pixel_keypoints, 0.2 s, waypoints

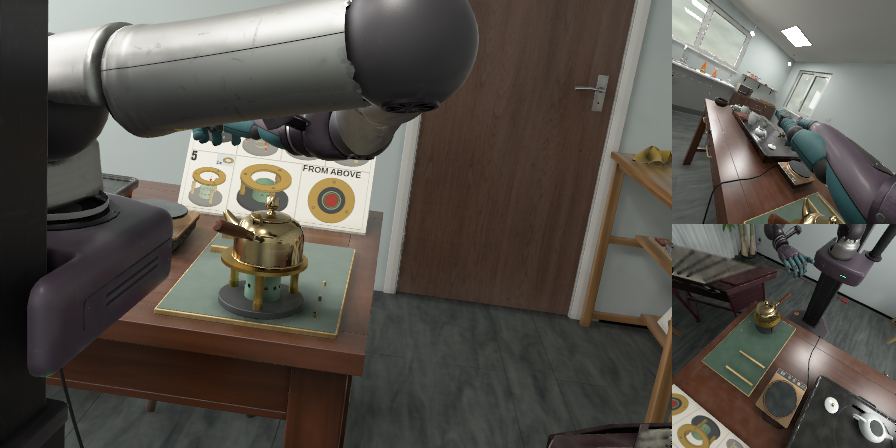R -171 -82 1017, -68 60 43, -47 -80 37, 0, tips 65 96 80, 23 81 105, 5 84 111, -13 78 106, -32 68 91. Camera 1271, 11 -95 -28

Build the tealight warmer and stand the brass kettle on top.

R428311496373410496367392496t500500499i500499500m500499499r500500500l500500500
